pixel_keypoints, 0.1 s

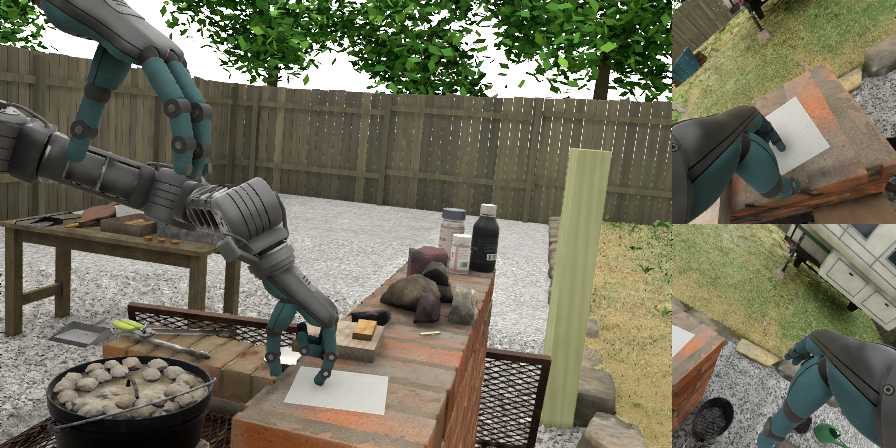R -167 -58 549, -8 98 16, 95 12 -28, 96, tips 15 -12 123, 21 106 124, 4 106 125, -13 107 122. L -51 195 874, -18 97 16, -98 -19 8, 26, tips 15 -19 125, 15 -77 125, 6 -44 75, -10 -40 66. Base. Camera 1279, 8 -98 -16

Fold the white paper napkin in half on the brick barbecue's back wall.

R305174500 L456586510425708510456718510t500500500i500502500m500500500r500500500 B500500500
